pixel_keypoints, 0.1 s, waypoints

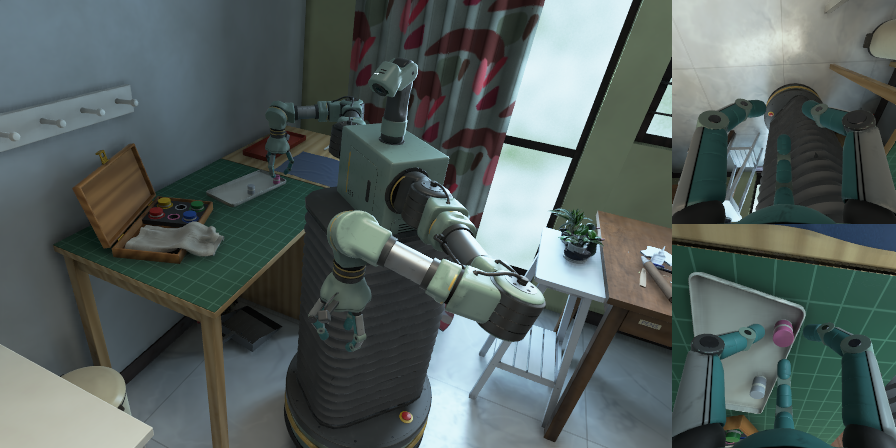R -237 -212 1797, -8 85 51, 67 43 -61, 51, tips 0 -33 146, 29 17 147, -29 17 147. L 10 219 891, -8 86 51, -99 -4 -9, 48, tips 0 32 146, 28 -16 147, -28 -16 147. Base. Camera 817, 8 -86 -51

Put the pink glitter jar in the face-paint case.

R441381502437418500445427505t500504500i497498500m504498500 L510592500486661499523663500t500500500i500500500m500500500 B500500500
